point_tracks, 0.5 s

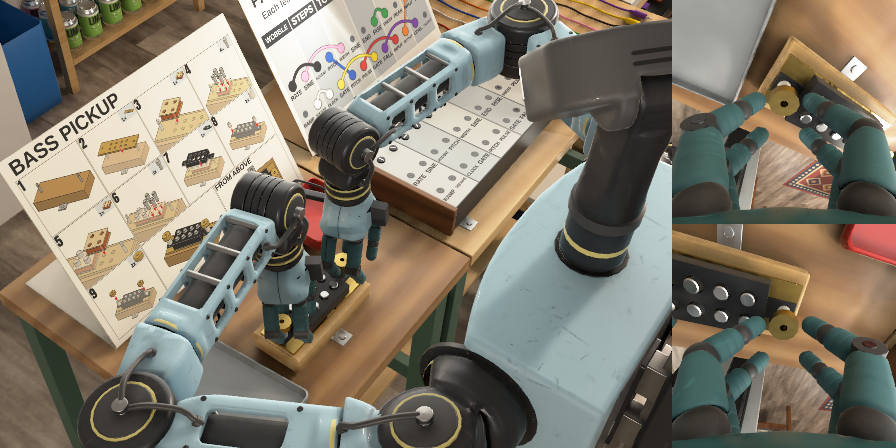R 25 52 1236, 7 70 71, 36 -68 64, 30, tips 19 -23 131, 19 23 131, -19 22 131, -19 -23 131. L -55 128 1165, 10 68 72, 7 -73 68, 31, tips 18 23 131, 19 -24 131, -19 -23 131, -19 23 131. Base. Camera 1016, 1 -68 -73
0: (347.7, 198.5, 1.151)
1: (346.1, 272.6, 1.220)
2: (358.7, 247.4, 1.252)
3: (0.019, -0.023, 0.131)
4: (0.019, 0.023, 0.131)
5: (-0.019, 0.022, 0.131)
6: (-0.019, -0.023, 0.131)
10: (280.4, 260.8, 1.078)
11: (295.6, 304.3, 1.182)
12: (291.8, 335.1, 1.148)
13: (0.018, 0.023, 0.131)
14: (0.019, -0.024, 0.131)
15: (-0.019, -0.023, 0.131)
16: (-0.019, 0.023, 0.131)
base: (0.000, 0.000, 0.000)

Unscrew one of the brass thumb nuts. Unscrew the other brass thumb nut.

0: (343.1, 197.5, 1.152)
1: (322.4, 263.0, 1.230)
2: (357.8, 266.5, 1.227)
10: (279.5, 266.2, 1.072)
11: (302.2, 326.6, 1.158)
12: (263.9, 332.0, 1.151)
14: (0.019, -0.023, 0.131)
16: (-0.019, 0.022, 0.131)
